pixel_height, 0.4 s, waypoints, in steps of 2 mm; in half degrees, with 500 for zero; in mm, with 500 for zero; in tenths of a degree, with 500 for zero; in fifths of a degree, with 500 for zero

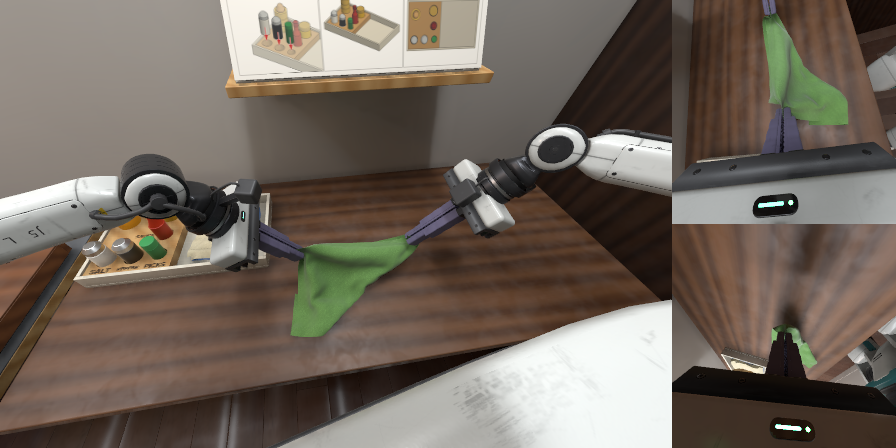R 163 400 314, -55 84 5, 16 16 -97, 2. L -81 401 276, 51 84 21, 15 16 -98, 3. Base. Head -19 49. Camera 1303, 0 75 66, 100 0 0

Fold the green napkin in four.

R404235433495502493498 L296249432493499506499 B500500500 E501500
